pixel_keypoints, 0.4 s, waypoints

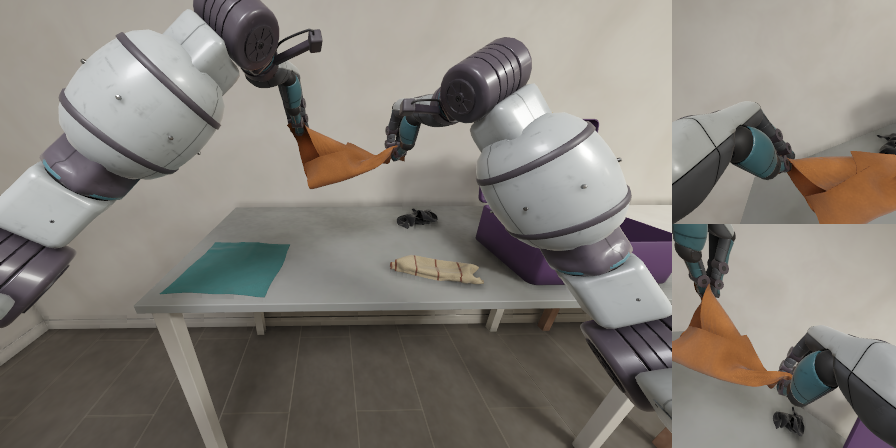R 143 -170 578, -10 55 83, -15 -83 53, 0, tips 22 53 151, 30 71 154, 6 67 152. L -87 -234 572, 15 60 79, 8 79 -61, 0, tips 20 -49 154, 33 -60 154, 5 -62 155. Base. Head 0 24. Camera 1213, 0 -91 -41

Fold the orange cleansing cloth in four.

R577321500562406481555380518t500471502i499519500m500522502 L446268500463356496463347504t505471489i495517492m501509495 B500501500
